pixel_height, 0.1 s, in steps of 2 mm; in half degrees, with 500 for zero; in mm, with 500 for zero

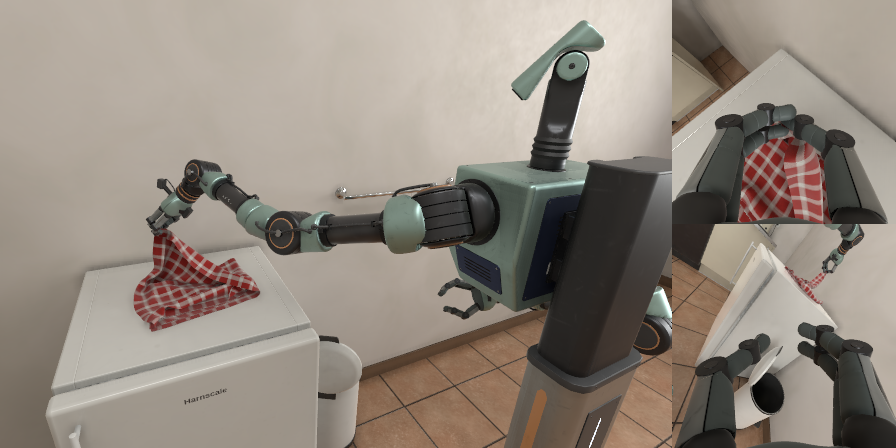R 349 574 920, -98 12 -13, -17 -70 69, 30, tips 0 -24 145, 12 23 147, -12 23 146. L -491 395 953, -67 73 13, 31 12 94, 0, tips 0 4 142, 12 4 135, -12 -1 137. Camera 1419, 1 35 94, 100 -4 0

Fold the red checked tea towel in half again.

R445299422500500500501t500500500i500501499m500500500 L152230512498497498501t500478483i500504499m500510496
